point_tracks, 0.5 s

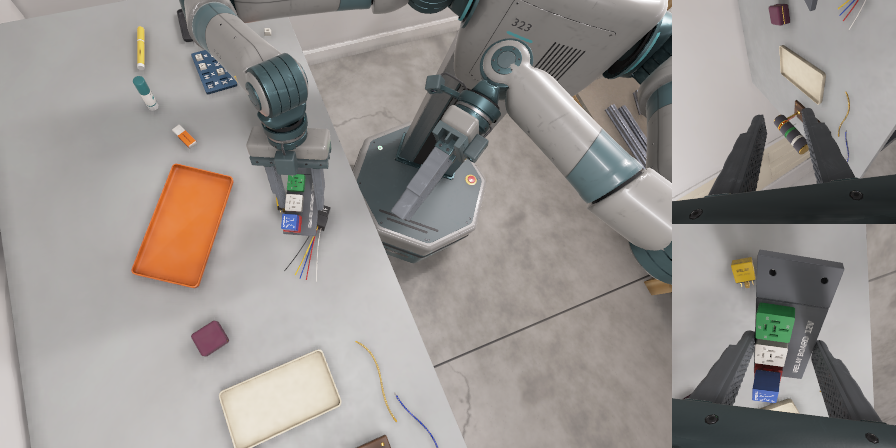R -67 -45 759, 6 57 82, 99 6 -11, 63. L 111 -22 641, -55 81 19, 34 2 94, 40. Camera 1701, 10 -31 -95
0: (291.0, 155.6, 0.661)
1: (279.2, 198.6, 0.764)
2: (321.5, 201.0, 0.755)
10: (448.2, 147.0, 0.618)
11: (406.6, 210.2, 0.669)
12: (399.9, 208.4, 0.612)

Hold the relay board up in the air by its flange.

0: (334.8, 221.3, 0.578)
1: (319.7, 243.8, 0.694)
2: (356.3, 262.4, 0.675)
10: (448.3, 147.2, 0.618)
11: (406.6, 210.3, 0.669)
12: (400.0, 208.5, 0.613)
